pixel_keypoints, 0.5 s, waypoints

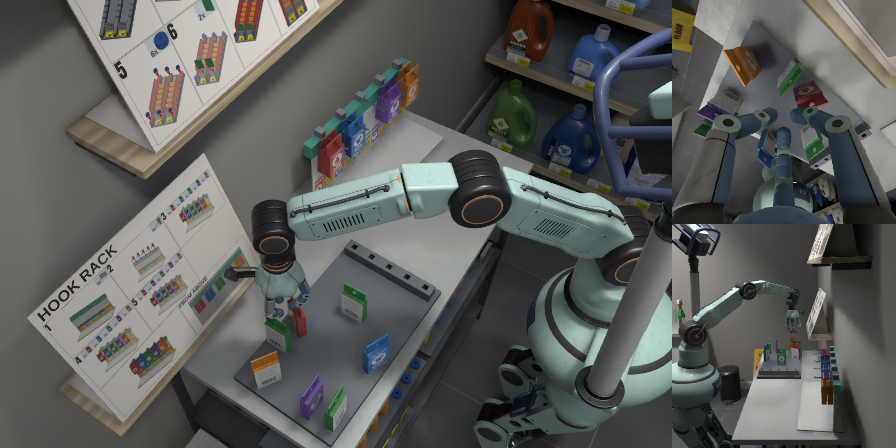R -105 161 1322, 1 62 79, 45 -71 55, 18, tips 0 -17 147, 14 9 146, -15 9 146. Base. Camera 2184, 0 -62 -79

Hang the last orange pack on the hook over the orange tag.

R430634491430689493441672489t500501499i500500500m500500500 B500500500
